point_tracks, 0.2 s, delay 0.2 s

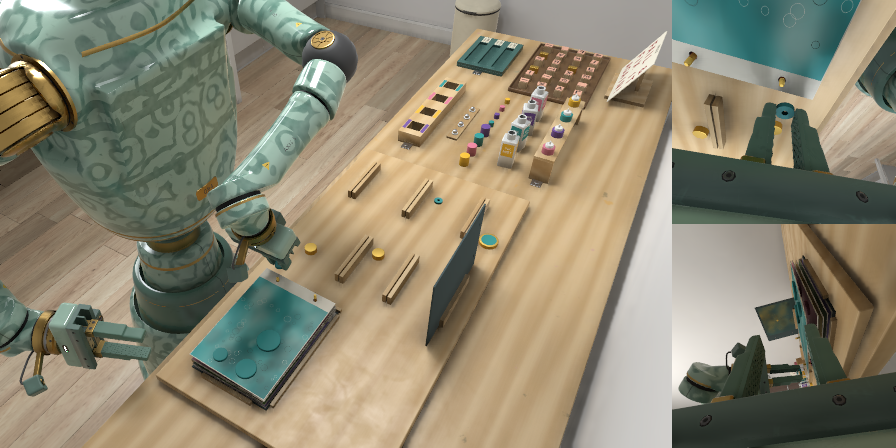R -307 188 867, 99 13 -2, -8 71 70, 40. L -102 65 993, 20 47 86, -86 -34 38, 17. Base. Camera 813, -3 -73 -69
0: (63.2, 333.5, 0.870)
1: (135.1, 332.3, 0.846)
2: (141.7, 354.0, 0.888)
10: (256.7, 228.3, 0.890)
11: (269.7, 255.3, 1.000)
12: (286.6, 262.9, 0.986)
base: (0.000, 0.000, 0.000)

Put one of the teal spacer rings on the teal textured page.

0: (63.2, 333.4, 0.870)
1: (135.1, 332.3, 0.846)
2: (141.8, 354.0, 0.888)
10: (247.1, 243.3, 0.864)
11: (262.5, 270.2, 0.974)
12: (278.1, 277.4, 0.961)
